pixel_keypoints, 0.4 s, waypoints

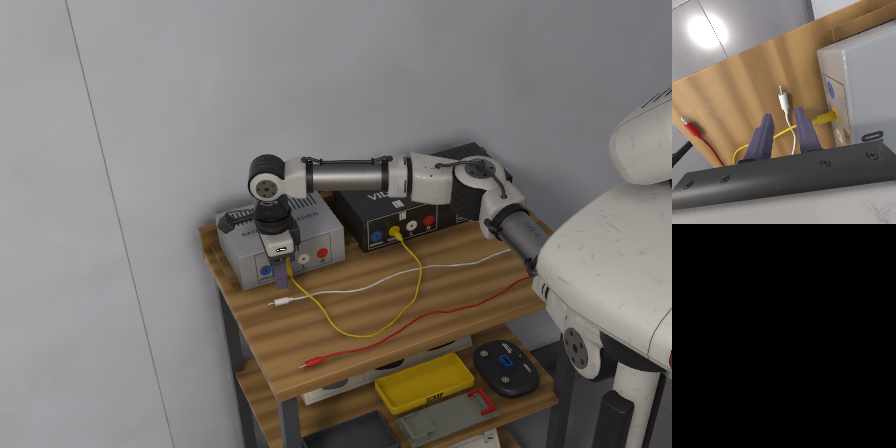R -106 99 1687, 5 80 60, -28 -56 78, 28. Base. Camera 1143, -5 -80 -59

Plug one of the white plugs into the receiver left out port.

R440535520448619519443596519 B500500500
